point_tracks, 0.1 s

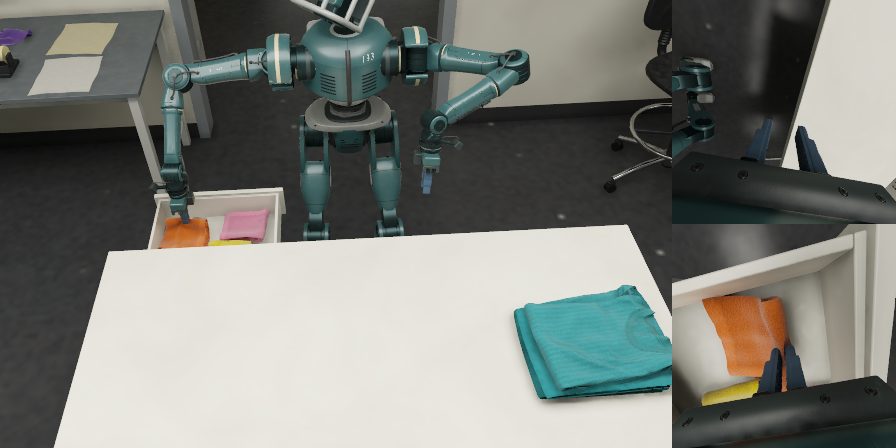R -513 -18 2257, 3 69 72, -3 -72 69, 7. L 271 -113 1993, -4 86 51, 0 51 -86, 33. Base. Camera 2281, -4 -70 -71
0: (177.5, 192.2, 2.171)
1: (184.3, 220.6, 2.248)
2: (185.3, 214.9, 2.267)
10: (429.2, 149.0, 1.932)
11: (425.8, 189.5, 1.971)
12: (423.7, 181.5, 2.016)
base: (0.000, 0.000, 0.000)

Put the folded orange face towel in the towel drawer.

0: (178.6, 192.1, 2.183)
1: (185.3, 220.1, 2.261)
2: (186.2, 215.0, 2.278)
